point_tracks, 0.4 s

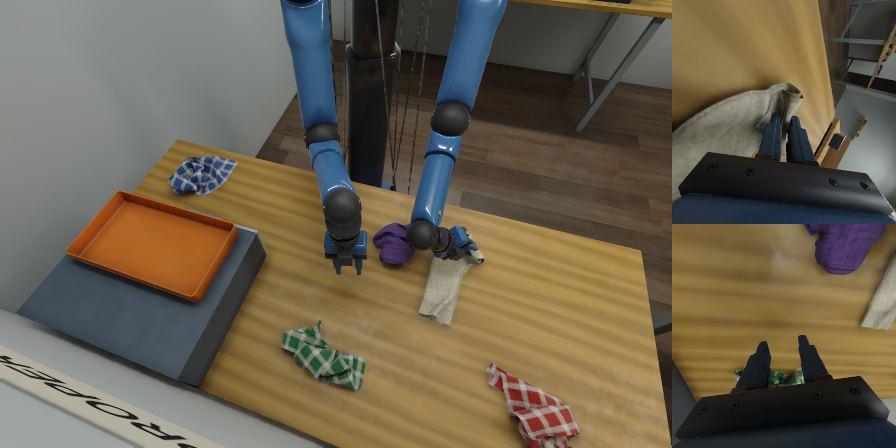R 32 110 827, 9 64 76, 99 1 -13, 40. L 384 68 952, 77 18 61, 59 -55 -59, 13. Base. Camera 885, -4 -54 -84
0: (344.5, 237.6, 0.736)
1: (335.9, 266.5, 0.831)
2: (359.8, 267.1, 0.823)
10: (444.7, 240.7, 0.878)
11: (473.2, 243.8, 0.942)
12: (463.6, 249.7, 0.961)
base: (0.000, 0.000, 0.000)

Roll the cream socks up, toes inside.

10: (440.7, 240.9, 0.874)
11: (469.6, 244.0, 0.937)
12: (460.0, 249.9, 0.957)
